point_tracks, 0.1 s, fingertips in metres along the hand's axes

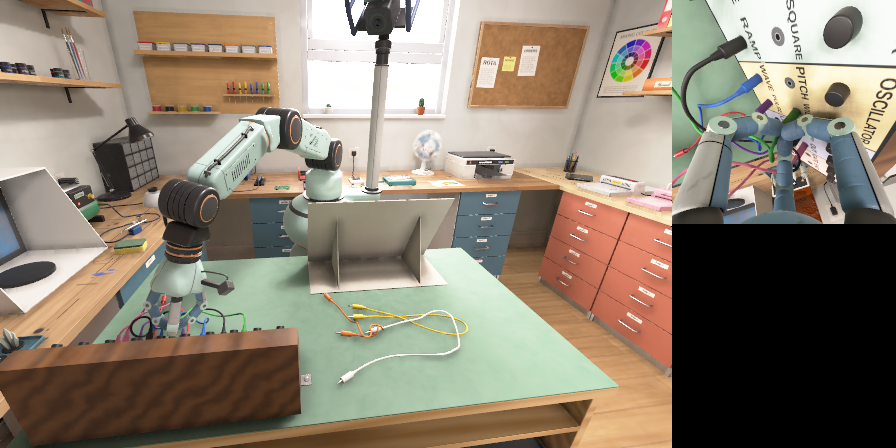R -311 202 577, -23 95 21, -59 3 -80, 1, tips 0 -9 133, 4 3 129, -9 6 133. Base. Camera 1339, 1 -93 -38
0: (180.2, 271.3, 0.552)
1: (177.9, 327.3, 0.585)
2: (166.8, 330.6, 0.569)
3 thumb: (0.000, -0.009, 0.133)
4 index: (0.004, 0.003, 0.129)
5 middle: (-0.009, 0.006, 0.133)
base: (0.000, 0.000, 0.000)

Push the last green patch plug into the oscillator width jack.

0: (180.2, 275.3, 0.549)
1: (181.1, 330.4, 0.587)
2: (163.6, 335.9, 0.561)
3 thumb: (0.000, 0.010, 0.117)
4 index: (-0.014, -0.008, 0.111)
5 middle: (0.015, -0.009, 0.108)
